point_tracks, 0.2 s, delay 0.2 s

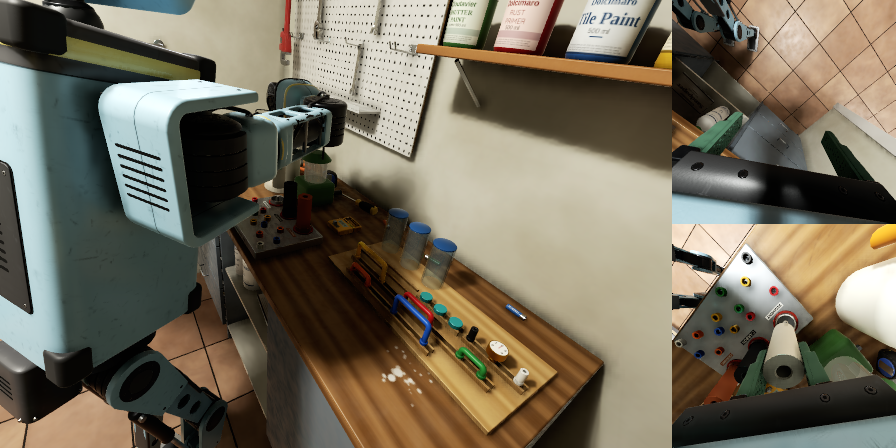R -185 -201 1023, -12 86 49, -3 -50 87, 41. L -724 -240 919, -11 86 50, -90 -30 31, 110. Base. Camera 538, 12 -86 -50
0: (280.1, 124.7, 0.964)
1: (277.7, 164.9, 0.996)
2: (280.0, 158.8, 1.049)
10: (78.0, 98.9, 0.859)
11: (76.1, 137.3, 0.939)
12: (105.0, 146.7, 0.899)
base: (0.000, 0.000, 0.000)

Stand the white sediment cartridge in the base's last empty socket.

0: (279.0, 134.9, 0.983)
1: (277.0, 173.2, 1.022)
2: (278.8, 168.3, 1.062)
10: (77.9, 99.0, 0.859)
11: (76.1, 137.4, 0.939)
12: (105.0, 146.8, 0.898)
